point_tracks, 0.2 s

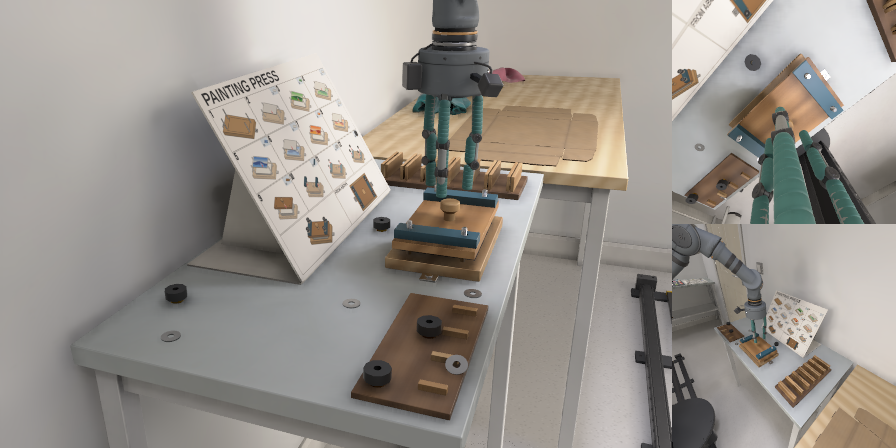R 170 -65 980, 1 93 36, 37 -34 86, 51. Base. Camera 416, -2 -93 -37
0: (449.9, 102.6, 0.936)
1: (440.4, 187.3, 0.949)
2: (450.6, 174.4, 1.010)
base: (0.000, 0.000, 0.000)

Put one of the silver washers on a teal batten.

0: (434.9, 111.8, 0.892)
1: (425.7, 200.6, 0.904)
2: (437.3, 186.2, 0.965)
